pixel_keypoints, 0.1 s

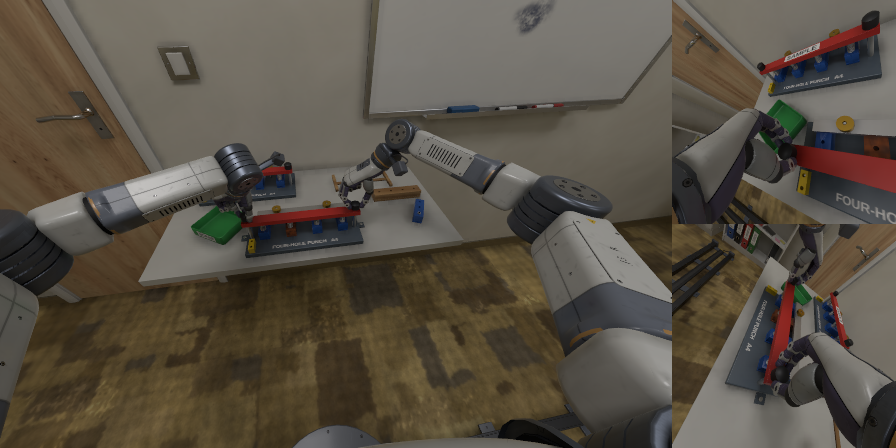R 58 -60 679, 0 72 69, -100 -4 5, 19, tips 16 30 124, 24 65 125, 6 64 124, -10 43 56, -22 42 51. L -254 -25 642, 0 72 69, 73 47 -49, 19, tips 16 -29 124, 23 -63 125, 7 -64 125, -10 -43 56, -22 -42 51. Base. Head -9 44. Camera 517, 0 -72 -69

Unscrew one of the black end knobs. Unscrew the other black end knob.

R521413500522467505515470492t500524491i497486496m500491496r500501500l501500500 L395430500413486511405483489t500484495i499507498m500508497r500500500l500500500 B500500500
